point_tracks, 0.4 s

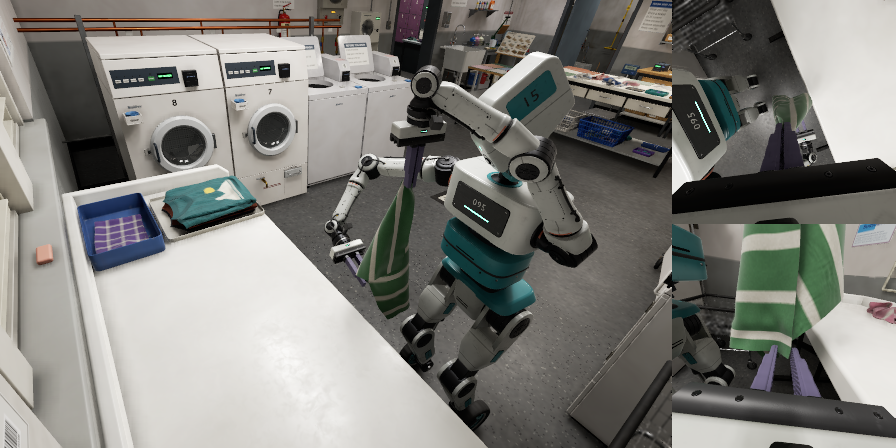R 110 202 1252, 47 70 -54, -87 24 -43, 24. L 199 -113 949, -2 81 59, -94 19 -28, 3. Base. Camera 1731, 6 -82 -57
0: (349.5, 254.4, 1.316)
1: (371.0, 277.8, 1.262)
2: (360.7, 281.7, 1.242)
10: (415.9, 138.9, 0.877)
11: (405.2, 181.7, 0.945)
12: (412.6, 180.4, 0.952)
base: (0.000, 0.000, 0.000)

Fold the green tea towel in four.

0: (349.5, 254.4, 1.316)
1: (368.3, 278.9, 1.256)
2: (363.5, 280.7, 1.248)
10: (415.9, 138.9, 0.877)
11: (405.3, 181.7, 0.945)
12: (412.6, 180.4, 0.952)
